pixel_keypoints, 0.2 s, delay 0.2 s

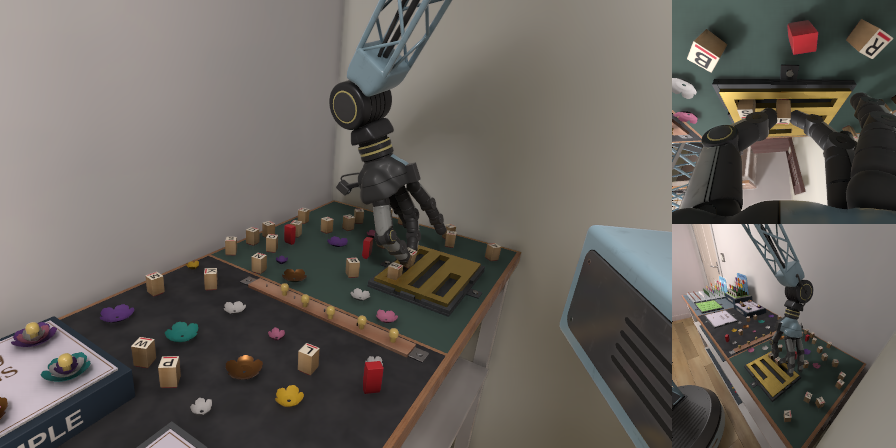R 132 43 827, 32 92 23, 54 -38 75, 14, tips 0 -20 175, 30 95 176, 0 17 177, -30 95 176. Base. Camera 394, 6 -93 -37

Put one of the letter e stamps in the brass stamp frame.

R541451517564541512569534500t500519492i500500500m500473487r500501500 B500500500
